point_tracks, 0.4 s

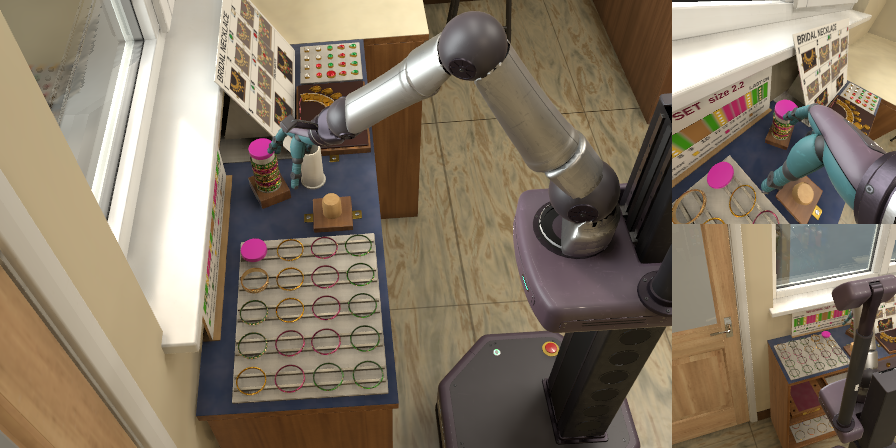R -109 -124 1532, -34 73 59, -42 -68 60, 96, tips 15 -12 123, 24 105 124, 6 106 125, -10 40 66, -21 39 60. Base. Camera 1297, -6 -62 -78
0: (301.2, 118.5, 1.461)
1: (294.1, 182.2, 1.497)
2: (273.8, 147.8, 1.567)
3: (0.015, -0.012, 0.123)
4: (0.024, 0.105, 0.124)
5: (0.006, 0.106, 0.125)
6: (-0.010, 0.040, 0.066)
7: (-0.021, 0.039, 0.060)
base: (0.000, 0.000, 0.000)

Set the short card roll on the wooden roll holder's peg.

0: (326.9, 90.0, 1.504)
1: (310.7, 150.5, 1.542)
2: (293.6, 114.6, 1.608)
4: (0.024, 0.106, 0.124)
5: (0.005, 0.106, 0.125)
